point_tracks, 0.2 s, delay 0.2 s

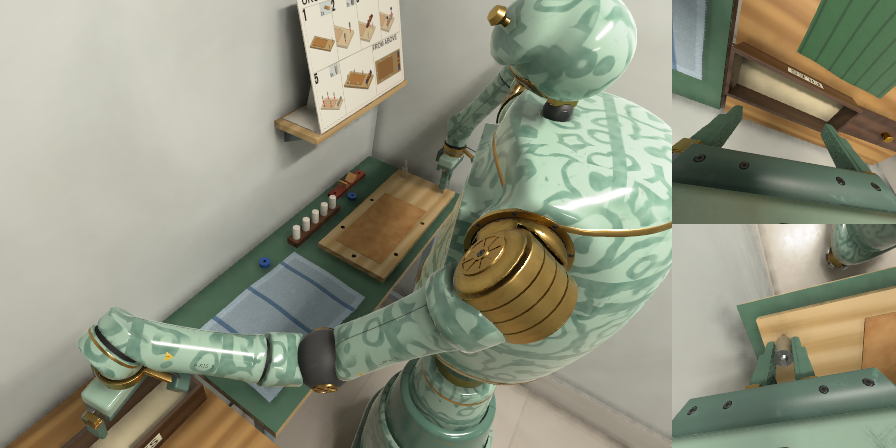R 362 -136 1413, -6 74 67, -57 52 -64, 21. L -345 287 701, -29 64 71, -38 61 -70, 110. Base. Camera 882, 6 -74 -67
0: (452.2, 151.4, 1.333)
1: (445.9, 179.4, 1.426)
2: (440.9, 185.1, 1.400)
10: (122.2, 367.6, 0.616)
11: (96.5, 433.4, 0.656)
12: (153.6, 363.3, 0.747)
base: (0.000, 0.000, 0.000)

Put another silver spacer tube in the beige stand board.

0: (450.3, 158.0, 1.348)
1: (445.2, 183.9, 1.447)
2: (438.2, 192.0, 1.411)
10: (122.2, 367.6, 0.616)
11: (96.5, 433.5, 0.656)
12: (153.6, 363.3, 0.747)
